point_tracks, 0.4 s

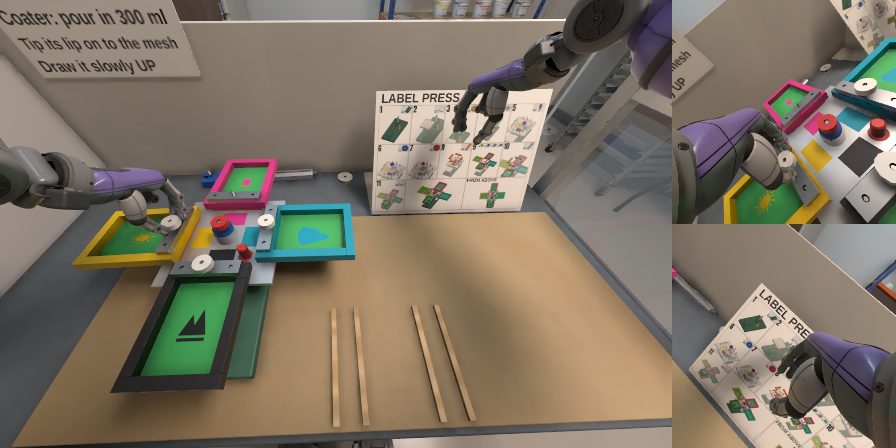R 281 -195 472, 0 65 76, -30 -73 62, 39, tips 15 20 124, 24 73 125, 6 74 125, -10 40 66. L -304 -5 409, -1 65 76, -18 74 -64, 21, tips 17 -29 124, 24 -65 125, 5 -65 125, -10 -40 60. Base. Head -2 50. Camera 463, 0 -65 -76
0: (500.8, 62.5, 0.380)
1: (478.1, 137.4, 0.453)
2: (459.5, 124.1, 0.490)
3: (0.015, 0.020, 0.124)
4: (0.024, 0.073, 0.125)
5: (0.006, 0.074, 0.125)
6: (-0.010, 0.040, 0.066)
10: (121.2, 164.5, 0.318)
11: (160.6, 229.0, 0.396)
12: (175.4, 212.5, 0.422)
13: (0.017, -0.029, 0.124)
14: (0.024, -0.065, 0.125)
15: (0.005, -0.065, 0.125)
16: (-0.010, -0.040, 0.060)
base: (0.000, 0.000, 0.000)
head: (-0.044, 0.868)

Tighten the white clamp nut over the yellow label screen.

0: (500.5, 62.6, 0.380)
1: (478.0, 137.5, 0.453)
2: (459.3, 124.2, 0.490)
3: (0.015, 0.019, 0.124)
10: (119.8, 164.2, 0.318)
11: (159.6, 223.3, 0.404)
12: (175.5, 216.7, 0.415)
13: (0.014, -0.041, 0.120)
14: (0.023, -0.059, 0.123)
15: (0.006, -0.060, 0.123)
16: (-0.010, -0.042, 0.057)
